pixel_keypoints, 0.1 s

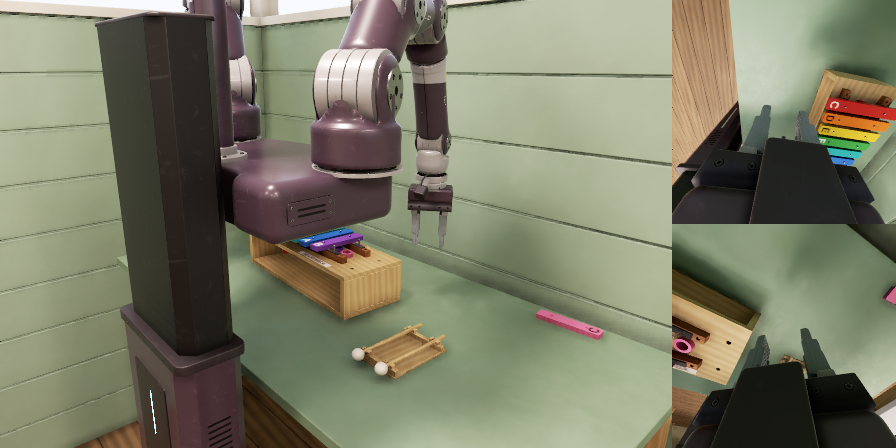R 210 34 1155, 1 95 32, 97 6 -22, 47. L -315 -102 1280, 0 96 30, 81 -17 57, 37. Base. Camera 1298, 0 -95 -30

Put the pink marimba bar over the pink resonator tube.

R618449483600527480631526490 L372367500386436500364440500 B500500500
